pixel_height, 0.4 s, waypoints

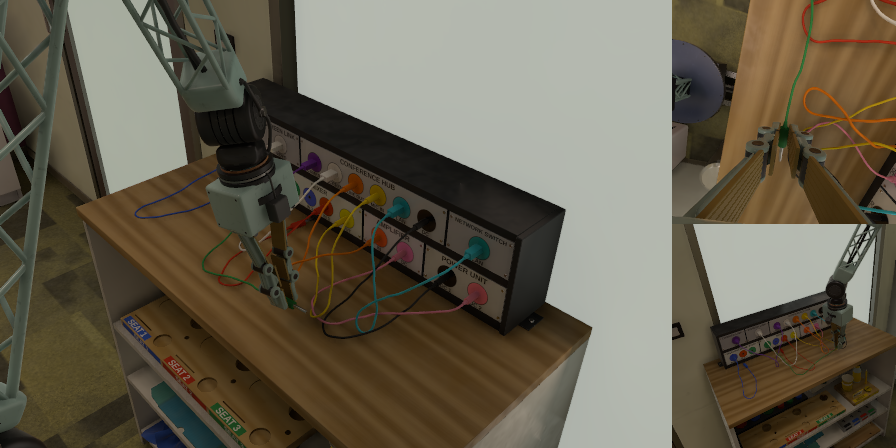R -98 738 888, 18 98 -2, 62 -9 78, 13. Base. Camera 817, 0 56 83, 100 0 0

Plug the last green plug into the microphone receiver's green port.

R251270084495468502487 B500500500
